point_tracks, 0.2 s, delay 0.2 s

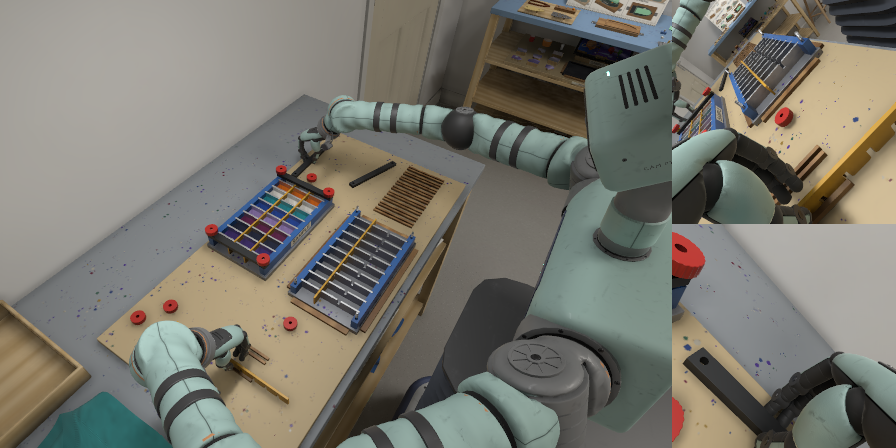R -76 -188 1200, -5 68 73, -84 -42 33, 12, tips 13 25 105, 21 50 106, 6 50 106. L -185 246 761, -5 68 73, -54 60 -59, 11, tips 12 -27 105, 20 -51 106, 5 -51 105. Base. Camera 784, 5 -68 -73
0: (308.7, 121.4, 1.112)
1: (313.1, 159.4, 1.195)
2: (303.9, 155.2, 1.205)
3: (0.013, 0.025, 0.105)
4: (0.021, 0.050, 0.106)
5: (0.006, 0.050, 0.106)
10: (223.9, 325.8, 0.673)
11: (227.4, 365.5, 0.752)
12: (239.1, 351.9, 0.770)
13: (0.012, -0.027, 0.105)
14: (0.020, -0.051, 0.106)
15: (0.005, -0.051, 0.105)
base: (0.000, 0.000, 0.000)

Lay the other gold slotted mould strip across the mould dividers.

0: (308.6, 122.0, 1.113)
1: (311.4, 159.1, 1.198)
2: (305.7, 156.6, 1.204)
3: (0.014, 0.034, 0.103)
4: (0.020, 0.045, 0.105)
5: (0.005, 0.046, 0.104)
10: (224.7, 329.3, 0.682)
11: (228.1, 368.2, 0.761)
12: (239.7, 354.7, 0.779)
15: (0.006, -0.052, 0.106)
